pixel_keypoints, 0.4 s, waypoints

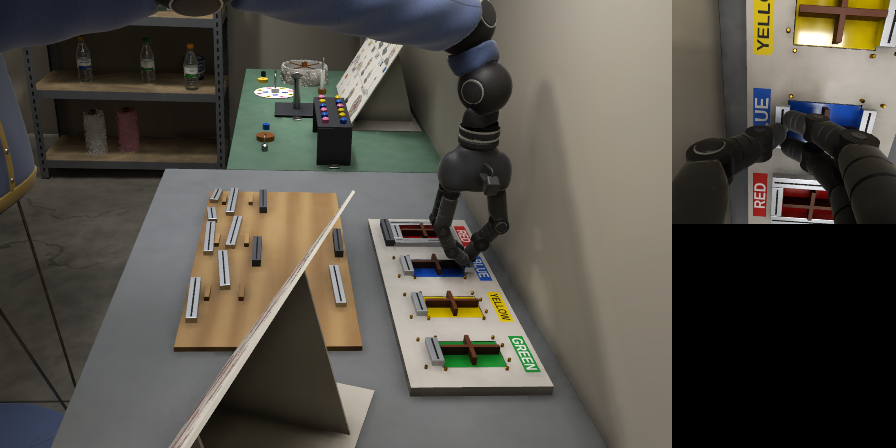R 207 40 1119, -2 90 44, -100 1 -8, 0, tips 0 -9 176, 15 8 178, -15 8 178. Base. Camera 561, 4 -90 -43

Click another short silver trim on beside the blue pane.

R635442504633544504620544504t500514493i500490496m500489495 B500500500
